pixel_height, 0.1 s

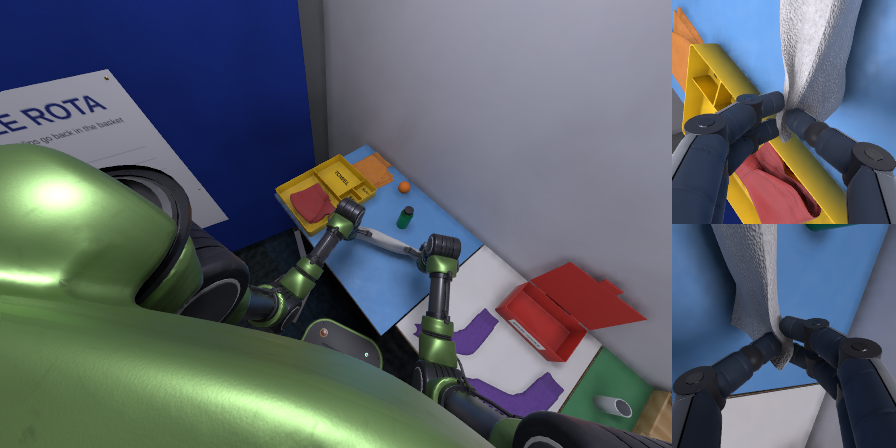R 341 813 336, 26 78 57, 33 -62 71, 0, tips 0 -10 144, 12 5 147, -12 6 147. L 78 813 458, 25 78 57, -32 62 -71, 1, tips 0 10 144, 12 -7 148, -12 -9 147. Base. Camera 933, 0 87 50, 100 0 0

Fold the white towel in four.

R420258105504500498500t500521489i500481490m500481490 L352230106504500498499t500478488i500521489m500519491 B500500500
